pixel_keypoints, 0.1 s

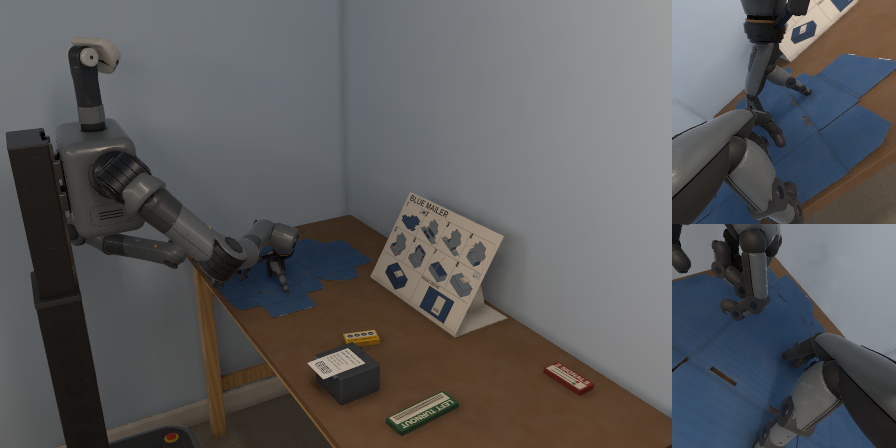R -179 178 2068, 15 88 45, -41 -35 84, 96, tips 17 -13 122, 29 107 123, 6 109 124, -18 107 121. L -323 183 2029, 12 89 44, -88 30 -38, 29, tips 17 -15 108, 27 -77 109, 6 -44 75, -13 -40 67. Base. Camera 1759, -2 -93 -38

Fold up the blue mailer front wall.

R442536498455598497443575497t499500500i500499500m500498500r500500500 L389536500390589501402583499t500500500i500500500m500500500r500500500 B500500500
